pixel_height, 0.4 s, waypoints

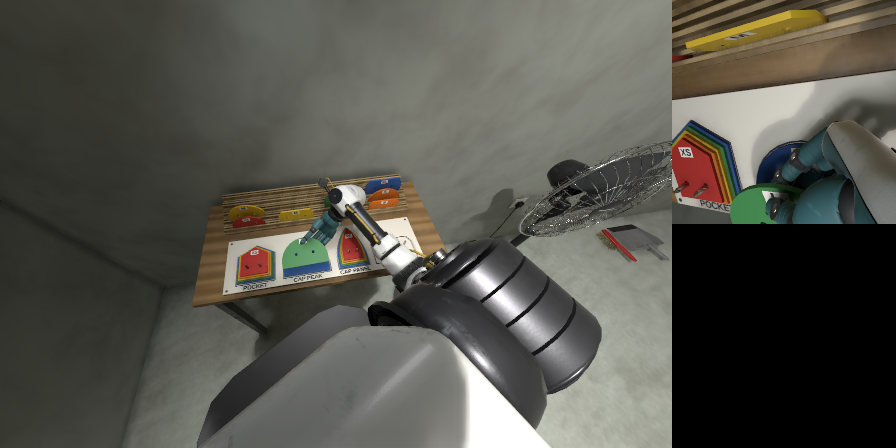R -108 653 385, -72 22 -66, -7 92 38, 0, tips 16 39 123, 21 54 126, 4 51 125, -12 50 121, -27 50 109. Base. Head -37 55. Camera 727, 0 82 57, 100 0 0

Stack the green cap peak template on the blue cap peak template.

R303243062503502500500t500536479i497474486m501489494r500497499l499500500 B500500500
